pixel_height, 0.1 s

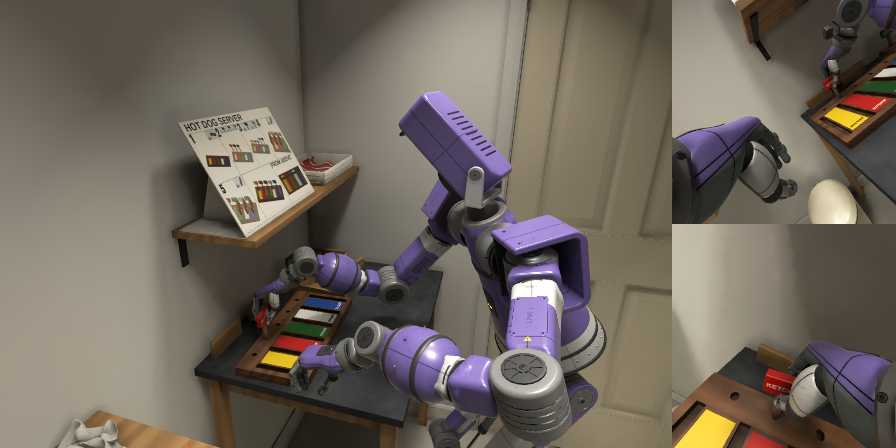R -227 703 1095, -12 95 -29, -95 -3 30, 5, tips 16 38 123, 19 58 126, 3 57 125, -12 54 120. L -62 650 758, -23 97 11, 88 26 -39, 25, tips 15 -27 124, 21 -67 125, 4 -67 126, -13 -67 122. Base. Camera 792, -1 34 94, 100 2 0

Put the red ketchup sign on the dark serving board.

R264324079500500499495t505533482i500475488m501490495r500498500 L312384142500500500501t500500500i500501500m500500500 B500500500
